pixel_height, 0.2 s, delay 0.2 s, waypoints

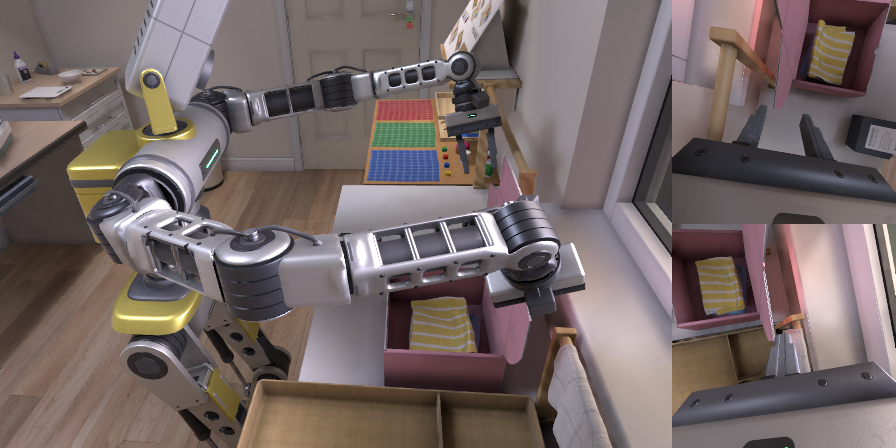R 259 491 515, 36 85 38, 93 -34 -11, 0. L 282 492 951, 16 91 -39, -97 22 12, 47. Base. Camera 810, -3 55 83, 100 6 0

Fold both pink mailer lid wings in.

R538303315500500500500 L480166314500500500503 B500500500
